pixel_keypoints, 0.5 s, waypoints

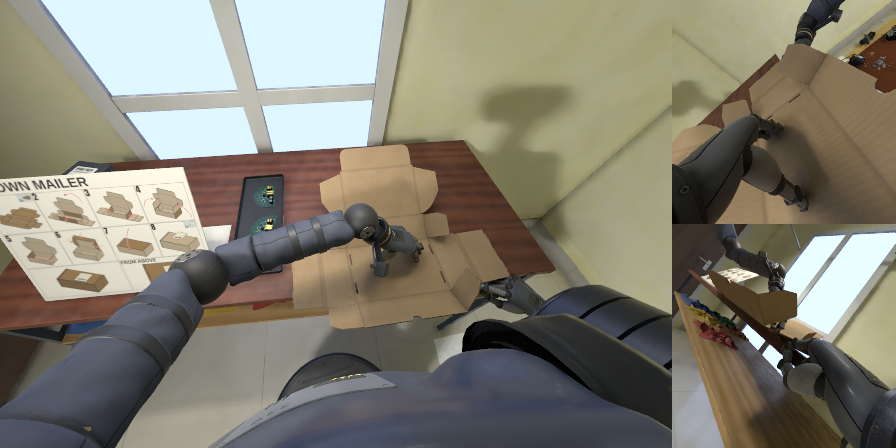R 399 193 650, -59 7 81, -57 -75 -34, 0, tips 33 78 95, 30 107 122, 5 40 64, -10 37 58, -22 37 54. L 161 101 636, 3 57 82, -98 16 -7, 96, tips 15 13 123, 21 -106 124, 4 -107 125, -13 -107 122, -28 -104 102. Base. Head -16 54. Camera 1408, 0 -59 -81

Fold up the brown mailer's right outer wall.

R696574449640581447637575445t500500500i498504498m500500500r500500500l501500500 L566525526537563519574554522t501490503i500500500m501502502 B500500500
